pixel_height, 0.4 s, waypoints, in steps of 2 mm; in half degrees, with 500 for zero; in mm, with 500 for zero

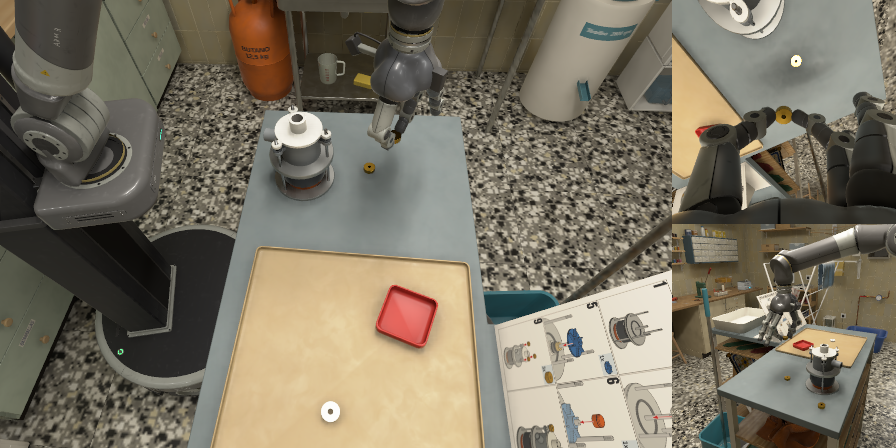R 95 525 524, -1 100 0, 59 1 80, 20, tips 0 -23 176, 30 98 176, 0 20 177, -30 98 176. Camera 1563, -2 85 53, 100 2 0

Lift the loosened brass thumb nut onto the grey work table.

R428179471500500499485t500510496i500500500m500486495r500500500
